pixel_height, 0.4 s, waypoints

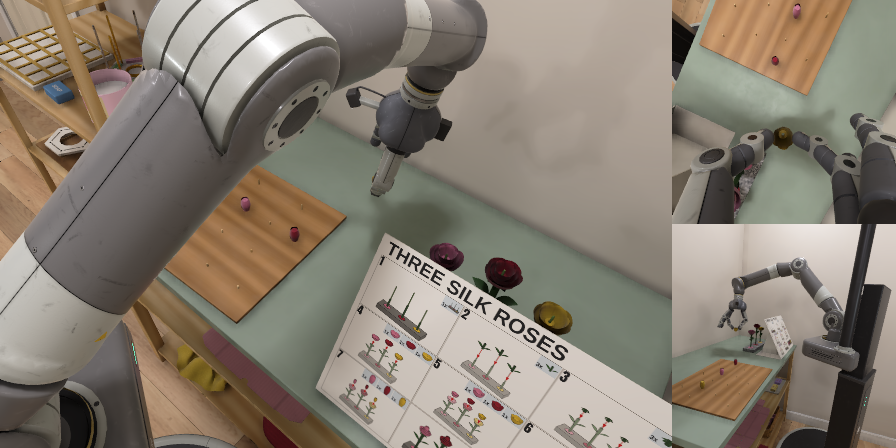R 100 555 620, -20 98 8, 27 -2 96, 23, tips 0 -25 175, 30 95 176, 0 21 177, -30 94 176. Camera 764, 2 74 67, 100 -3 0

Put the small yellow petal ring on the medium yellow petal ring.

R465200248499500500485t500507497i500500499m500489496r500500500
